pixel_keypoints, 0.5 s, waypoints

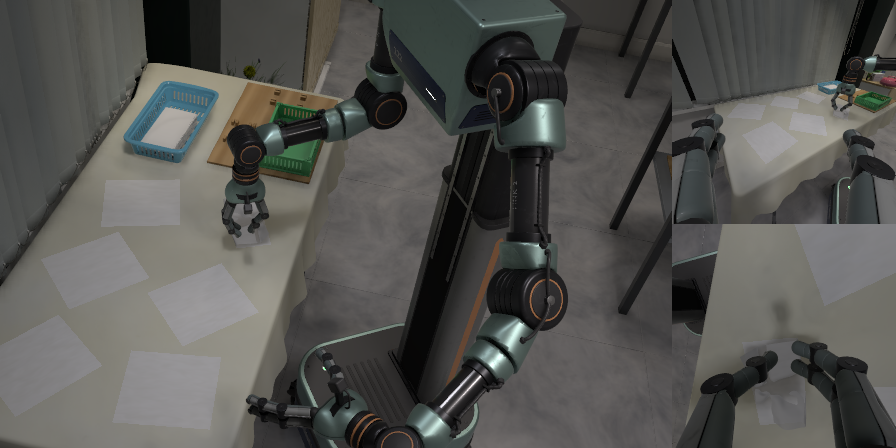R -214 9 1793, -9 76 65, -97 8 -22, 14, tips 0 -15 146, 12 16 146, -12 15 146. L -73 253 1239, -72 -35 60, 69 -44 57, 126, tips 0 75 145, 12 -74 147, -12 -74 147. Base. Camera 2064, 11 -72 -68

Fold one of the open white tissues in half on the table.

R413449517417506517407505520t500507499i500495500m500493500 L507787500486696500420771500 B500500500
